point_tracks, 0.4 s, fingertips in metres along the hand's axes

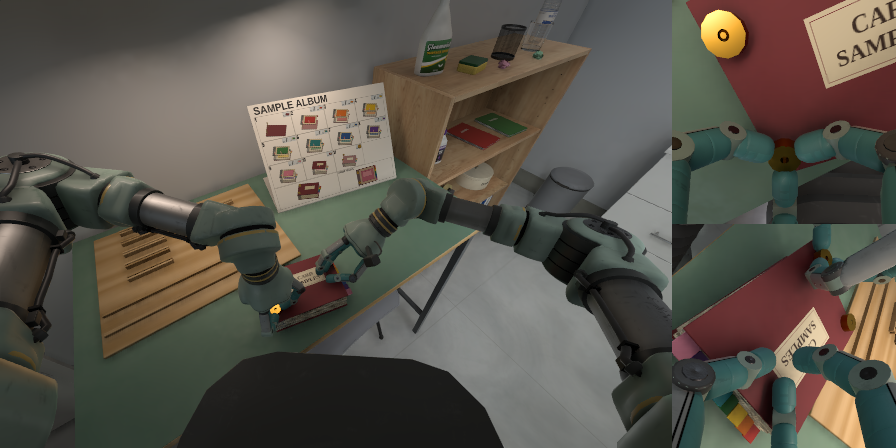R -21 104 582, -71 65 26, -63 -76 18, 16, tips 0 -15 146, 14 8 147, -14 8 147. L -121 177 537, 0 69 73, 87 -36 34, 17, tips 0 17 131, 14 -8 132, -14 -7 132. Base. Camera 560, 0 -69 -73
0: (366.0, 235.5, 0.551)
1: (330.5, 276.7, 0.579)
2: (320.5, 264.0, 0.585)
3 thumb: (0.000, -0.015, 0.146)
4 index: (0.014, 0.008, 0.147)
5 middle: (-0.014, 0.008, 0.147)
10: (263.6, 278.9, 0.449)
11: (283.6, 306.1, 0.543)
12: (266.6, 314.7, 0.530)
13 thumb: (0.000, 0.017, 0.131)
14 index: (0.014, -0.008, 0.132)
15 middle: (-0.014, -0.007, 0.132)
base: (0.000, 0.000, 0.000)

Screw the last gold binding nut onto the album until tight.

0: (366.0, 237.3, 0.554)
1: (331.8, 279.3, 0.582)
2: (320.1, 264.4, 0.590)
3 thumb: (0.000, -0.024, 0.150)
10: (263.7, 278.3, 0.449)
11: (279.8, 312.4, 0.533)
12: (271.0, 307.7, 0.540)
13 thumb: (0.000, 0.013, 0.129)
14 index: (0.007, -0.004, 0.127)
15 middle: (-0.007, -0.004, 0.127)
